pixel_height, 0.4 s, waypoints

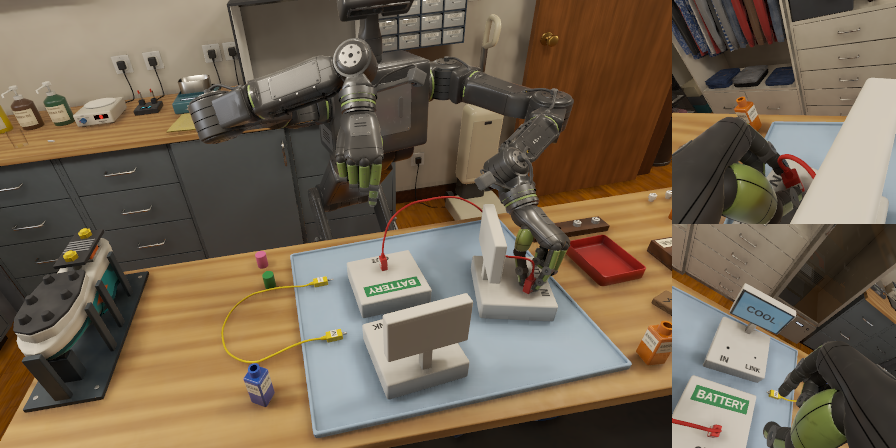R 31 372 623, 1 100 0, -4 0 -100, 17, tips 15 24 124, 15 69 126, 7 43 74, -10 40 66, -22 39 60. L 310 544 550, -22 89 -39, -65 16 74, 1, tips 17 -35 124, 17 -56 126, 6 -45 63, -10 -43 56, -22 -42 51. Base. Camera 612, -5 57 82, 100 9 0

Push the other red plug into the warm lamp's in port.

R371193237501499500499t500500500i500500500m500500500r500500500l500500500 L530285057502500500499t500486495i502516494m500500500r500500500l500500500 B500500500
